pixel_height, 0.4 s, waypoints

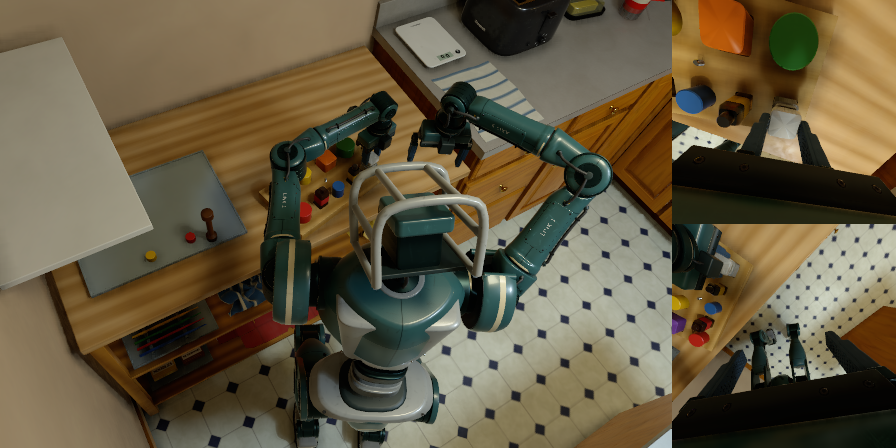R 342 1007 817, 0 100 1, 100 0 0, 110. L 221 1206 978, 1 100 1, 74 -1 68, 40. Base. Camera 1299, 8 85 52, 100 -10 0

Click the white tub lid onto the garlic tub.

R433159291 L370156087500499499490 B500500500
